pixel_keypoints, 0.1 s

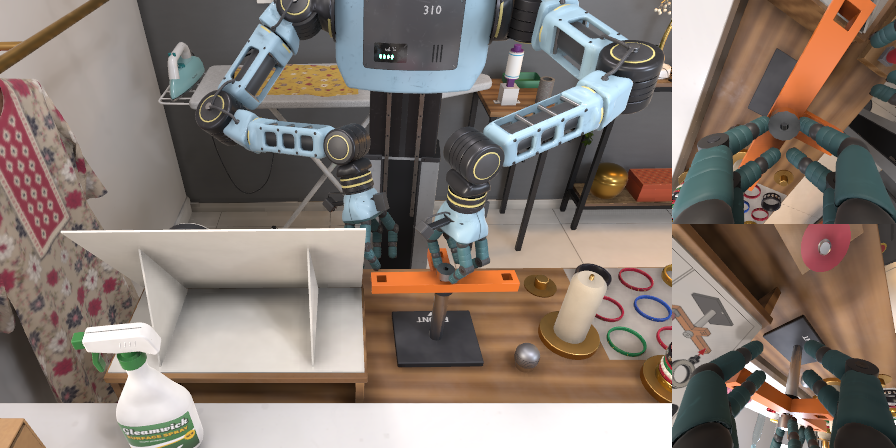R 76 63 938, 25 94 22, 60 -33 73, 42, tips 19 -29 131, 19 29 131, -19 29 131, -19 -29 131. L 207 73 862, 2 79 61, -49 -53 70, 25, tips 18 21 131, 19 -20 131, -19 -11 128, -19 10 128. Base. Camera 780, -2 -79 -61

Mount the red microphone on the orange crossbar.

R523458500531556502546540498t500500500i500500500m500500500r500499500 L629484487619559484619577492t500492498i500510497m500500501r500500501 B500500500
